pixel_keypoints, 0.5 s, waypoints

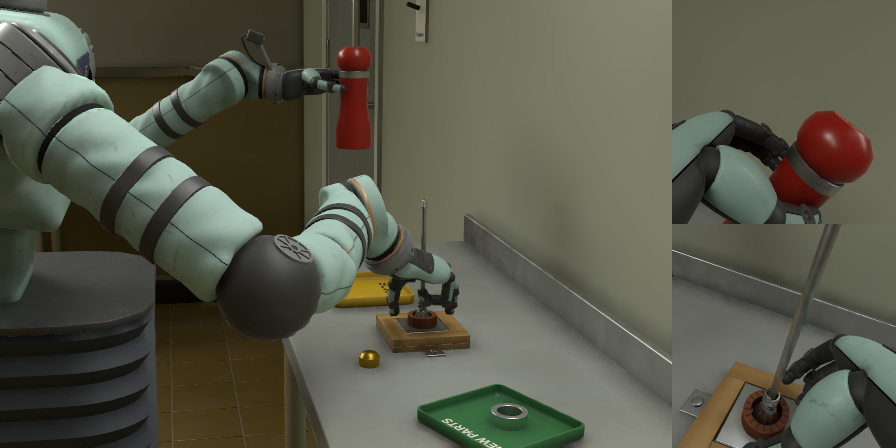R 111 108 1231, -3 74 67, 100 -1 5, 39, tips 12 4 104, 13 75 105, 5 36 63. L 24 -214 1500, 73 27 -62, -67 17 -72, 37, tips 13 -14 105, 20 -64 105, 5 -63 105. Base. Camera 428, 0 -97 -23

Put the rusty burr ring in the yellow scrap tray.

R592530505563631505605630504t501503500i500497500m500500500 L460276500505297504523295496t502483497i499508499m500508498 B500500500
